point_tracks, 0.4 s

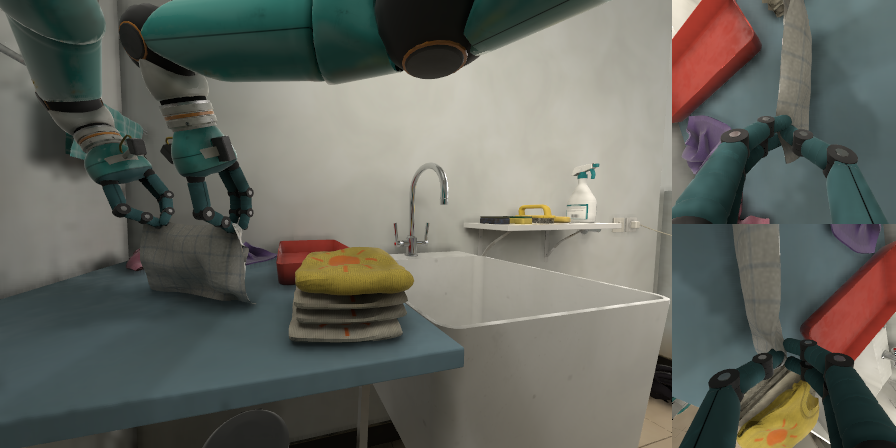R -171 -2 372, 13 87 48, 32 -49 81, 0, tips 0 -9 145, 12 7 147, -12 8 147. L -340 -6 431, 45 86 22, -34 40 -85, 0, tips 0 5 143, 12 0 145, -12 -7 146. Base. Head -3 3. Camera 157, 0 -100 -5
0: (202.2, 147.2, 0.315)
1: (227.9, 224.7, 0.364)
2: (236.2, 218.8, 0.380)
3: (0.000, -0.009, 0.145)
4: (0.012, 0.007, 0.147)
5: (-0.012, 0.008, 0.147)
10: (116.3, 162.0, 0.404)
11: (152.7, 221.7, 0.422)
12: (163.2, 217.7, 0.440)
13: (0.000, 0.005, 0.143)
14: (0.012, 0.000, 0.145)
15: (-0.012, -0.007, 0.146)
base: (0.000, 0.000, 0.000)
head: (-0.051, 0.050)

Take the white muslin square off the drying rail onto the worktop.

0: (183.8, 155.4, 0.289)
1: (210.9, 238.9, 0.335)
2: (220.8, 232.3, 0.351)
3: (0.000, 0.015, 0.131)
4: (0.012, -0.013, 0.136)
5: (-0.012, -0.013, 0.136)
10: (95.0, 169.8, 0.378)
11: (133.4, 233.4, 0.394)
12: (145.5, 228.9, 0.411)
13: (0.000, -0.001, 0.140)
14: (0.012, 0.006, 0.143)
15: (-0.012, 0.002, 0.142)
head: (-0.049, 0.051)
